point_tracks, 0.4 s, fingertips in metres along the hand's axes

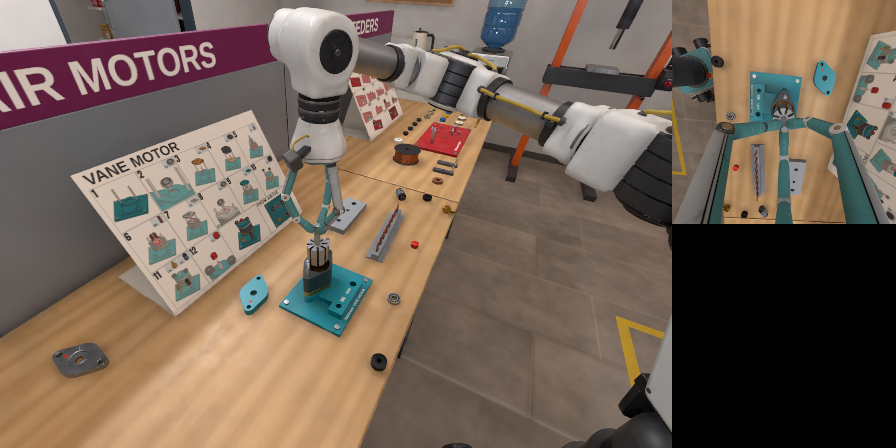R -34 6 571, -5 78 62, -61 -52 60, 6, tips 0 -9 198, 8 5 199, -8 5 199. Base. Camera 1377, 4 -79 -61
0: (317.4, 167.5, 0.497)
1: (320.6, 229.8, 0.564)
2: (312.5, 222.5, 0.579)
3 thumb: (0.000, -0.009, 0.198)
4 index: (0.008, 0.005, 0.199)
5 middle: (-0.008, 0.005, 0.199)
base: (0.000, 0.000, 0.000)

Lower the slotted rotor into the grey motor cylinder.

0: (317.3, 184.0, 0.513)
1: (322.1, 244.1, 0.577)
2: (310.8, 233.4, 0.599)
3 thumb: (0.000, 0.009, 0.191)
4 index: (-0.015, -0.008, 0.187)
5 middle: (0.017, -0.009, 0.186)
